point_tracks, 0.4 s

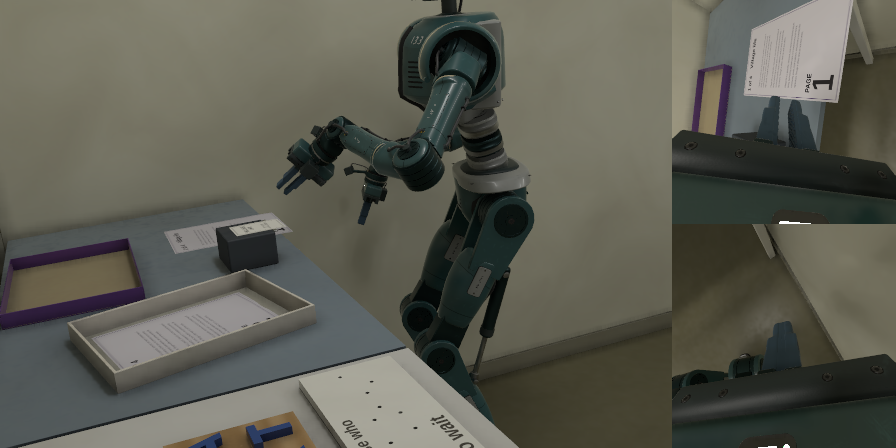R 79 -11 2335, -29 92 26, -1 -28 96, 0. L -125 -91 1875, -68 58 45, 73 59 35, 13. Base. Camera 1385, -9 -95 -29
0: (373.0, 182.3, 2.303)
1: (361.0, 220.1, 2.325)
2: (360.8, 218.3, 2.345)
10: (316.9, 155.1, 1.821)
11: (288.8, 189.6, 1.881)
12: (278.7, 181.5, 1.869)
base: (0.000, 0.000, 0.000)

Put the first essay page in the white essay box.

0: (372.9, 182.2, 2.302)
1: (360.9, 220.1, 2.324)
2: (360.7, 218.2, 2.344)
10: (317.0, 155.3, 1.820)
11: (288.8, 189.7, 1.880)
12: (278.7, 181.7, 1.868)
base: (-0.003, -0.008, -0.010)
